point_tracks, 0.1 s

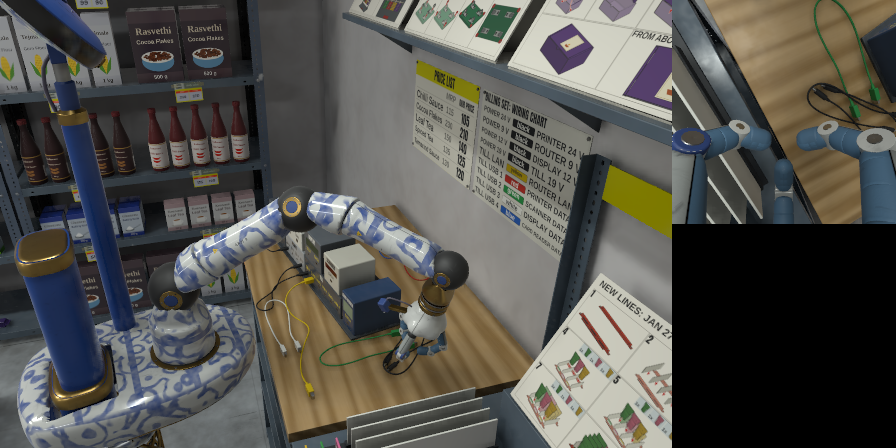R 162 275 1162, -20 75 63, 63 -39 67, 27, tips 0 -21 133, 18 11 133, -19 10 133. Base. Camera 1790, -2 -89 -46
0: (426.2, 313.9, 1.086)
1: (403.3, 355.1, 1.146)
2: (414.7, 343.3, 1.177)
3: (0.000, -0.021, 0.133)
4: (0.018, 0.011, 0.133)
5: (-0.019, 0.010, 0.133)
base: (0.000, 0.000, 0.000)

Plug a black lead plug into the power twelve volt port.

0: (425.3, 312.6, 1.105)
1: (403.1, 355.0, 1.160)
2: (411.4, 342.1, 1.194)
